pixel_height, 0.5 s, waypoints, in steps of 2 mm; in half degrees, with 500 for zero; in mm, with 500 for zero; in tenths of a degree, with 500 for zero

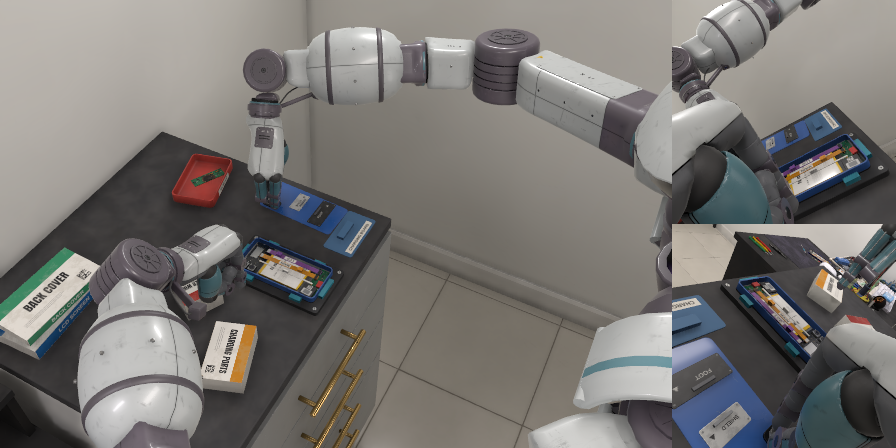R -120 992 994, 0 100 0, -12 0 -99, 0, tips 21 47 153, 25 67 156, 8 53 84. L -164 927 730, 21 96 21, -43 28 -86, 0, tips 30 -55 100, 26 -60 154, 8 -54 93. Base. Camera 1911, 0 73 68, 100 0 0

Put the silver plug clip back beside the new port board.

R273193464500502500501t501504499i501494498m500501498 L235280492t500499500i500501500m501500500 B500500499
